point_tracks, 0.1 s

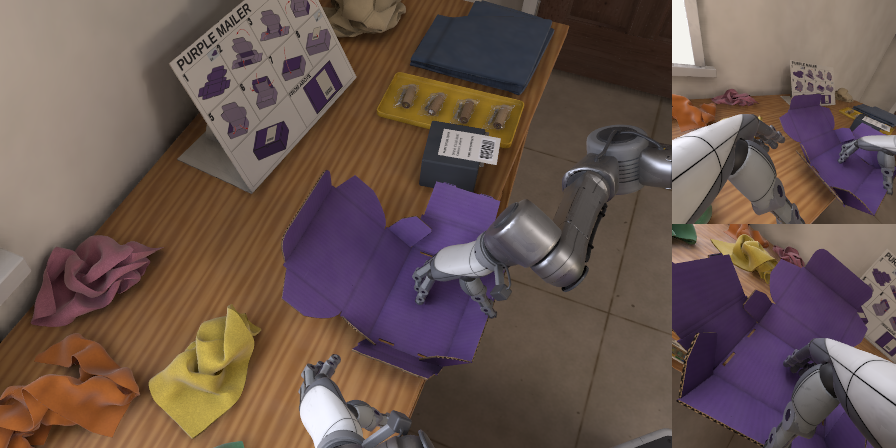R 203 138 1206, 16 69 71, -87 -23 43, 104, tips 9 -10 133, 25 113 135, 6 113 135, -11 114 132. L 38 233 979, 48 5 88, 74 51 -43, 104, tips 9 10 133, 25 -112 135, 7 -112 136, -11 -113 132. Base. Camera 1832, -1 -64 -77
0: (450.9, 257.8, 1.122)
1: (489.2, 314.3, 1.180)
2: (420.6, 293.9, 1.233)
3: (0.009, -0.010, 0.133)
4: (0.025, 0.113, 0.135)
5: (0.006, 0.113, 0.135)
6: (-0.011, 0.114, 0.132)
10: (319.4, 406.6, 0.874)
11: (397.2, 419.4, 0.952)
12: (329.4, 364.4, 1.006)
13: (0.009, 0.010, 0.133)
14: (0.025, -0.112, 0.135)
15: (0.007, -0.112, 0.136)
16: (-0.011, -0.113, 0.132)
base: (0.000, 0.000, 0.000)

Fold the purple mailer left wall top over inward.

0: (450.8, 258.0, 1.122)
1: (489.0, 314.4, 1.180)
2: (420.6, 294.1, 1.233)
10: (319.2, 406.9, 0.874)
11: (397.0, 419.6, 0.952)
12: (329.2, 364.6, 1.006)
14: (0.026, -0.113, 0.134)
15: (0.007, -0.113, 0.136)
base: (0.004, 0.000, -0.001)
